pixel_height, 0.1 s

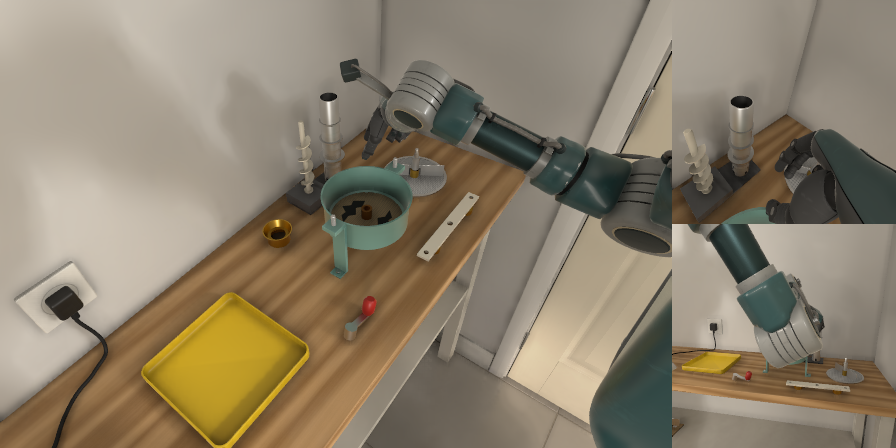R 41 471 667, -39 91 15, 29 -3 96, 32, tips 15 24 125, 24 70 125, 7 70 125, -10 40 66, -22 39 60. Base. Camera 640, -3 71 70, 100 4 0

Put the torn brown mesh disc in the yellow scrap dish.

R364162169498492496501m500500500r500500500l501501499 B500500500
